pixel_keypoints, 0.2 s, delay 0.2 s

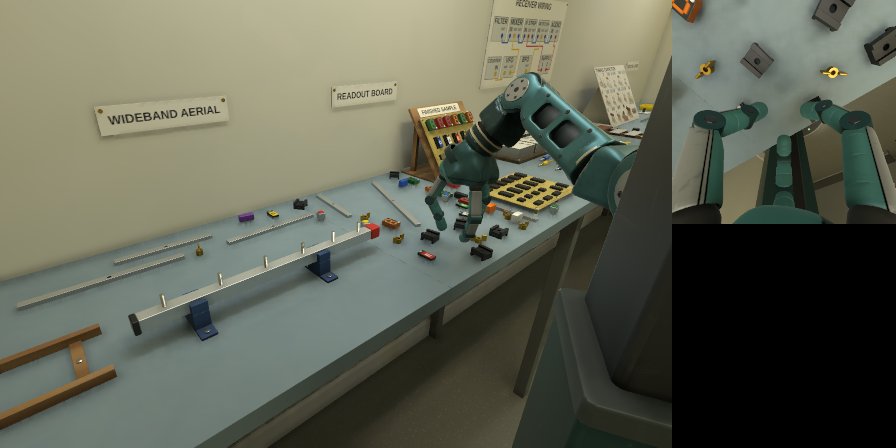R 231 6 698, -1 90 44, 88 21 -42, 43, tips 0 -30 152, 26 15 152, -26 15 152. Base. Camera 368, 0 -90 -44

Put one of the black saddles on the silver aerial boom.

R653410498621498499660509497t500500500i500500500m500500500 B500500500
